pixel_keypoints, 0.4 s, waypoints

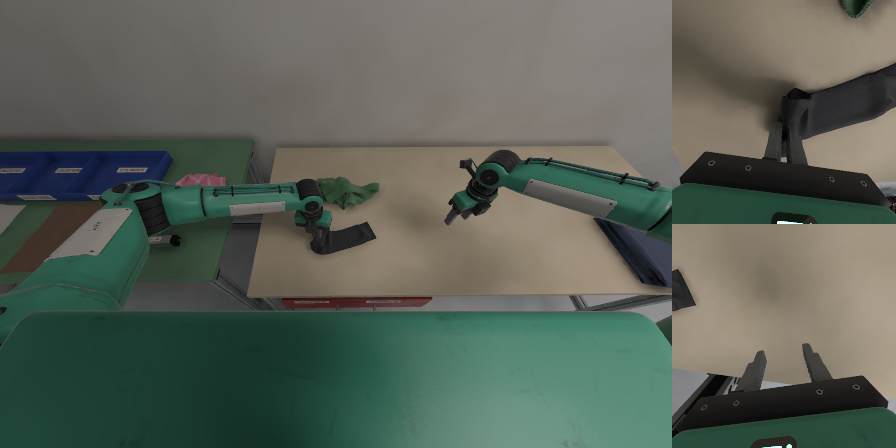R 382 -19 708, -1 53 85, 94 -29 19, 54. L -67 35 791, 4 55 84, 98 14 -14, 8. Base. Head 0 57. Camera 1547, 0 -54 -84

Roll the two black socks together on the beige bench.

R639453500 L486486500485515503479514496 B500500500 E500500
